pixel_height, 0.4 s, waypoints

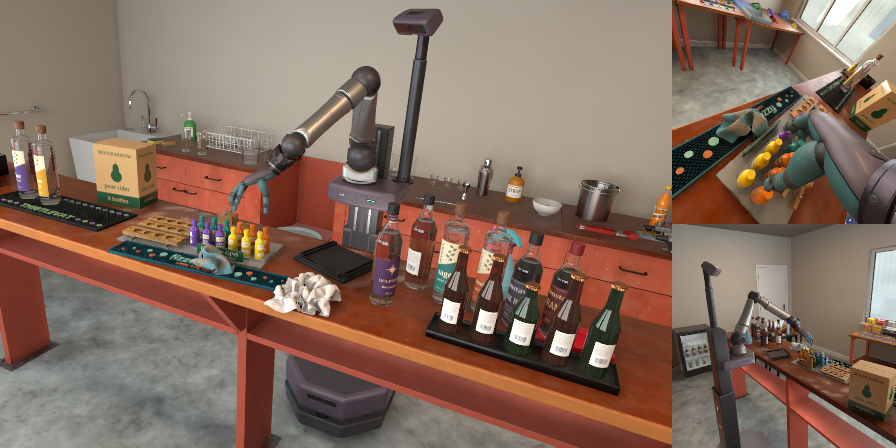R -224 503 1404, -3 98 -18, -100 -4 -6, 85, tips 15 1 126, 21 99 126, 4 103 126, -13 102 122, -28 101 104. Base. Camera 674, 3 35 93, 100 -9 0

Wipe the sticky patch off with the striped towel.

R210232118520485498506t500492499i500502499m500498500r500500500l500500500
